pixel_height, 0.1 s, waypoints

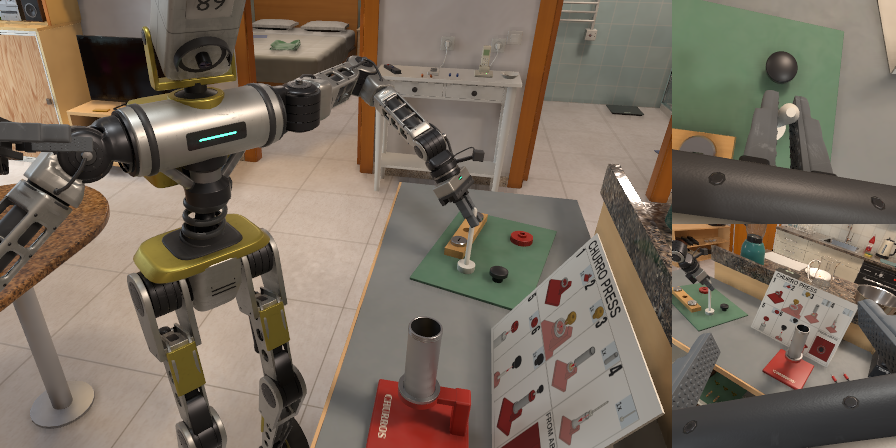R -334 224 619, 97 11 22, 25 -43 -87, 110. L 330 585 1064, 53 78 -33, -53 0 -85, 11. Base. Camera 737, 0 49 87, 100 0 0

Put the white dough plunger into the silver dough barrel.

R070139513 L475209189500501499489 B500500500
